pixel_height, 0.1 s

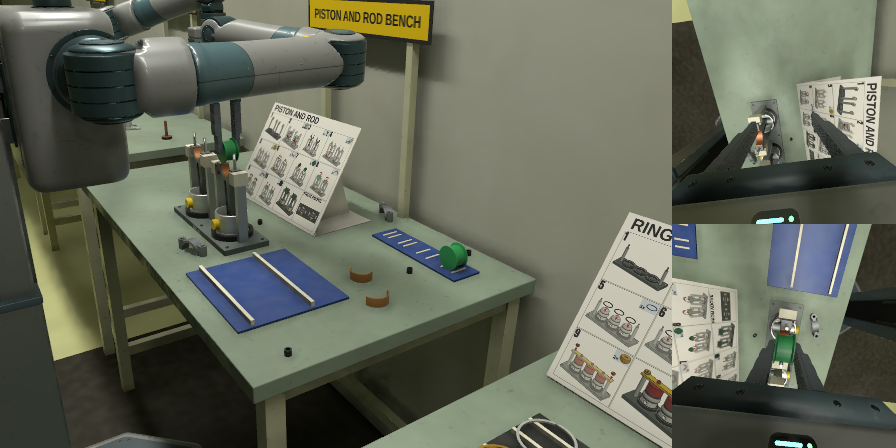R -254 363 1356, 0 100 0, -83 0 -56, 33. L -324 275 1632, 0 100 0, 82 0 58, 100. Base. Camera 604, 0 38 92, 100 -1 0

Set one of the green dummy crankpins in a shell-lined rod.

R227149235500500500490 L216089329 B500500500
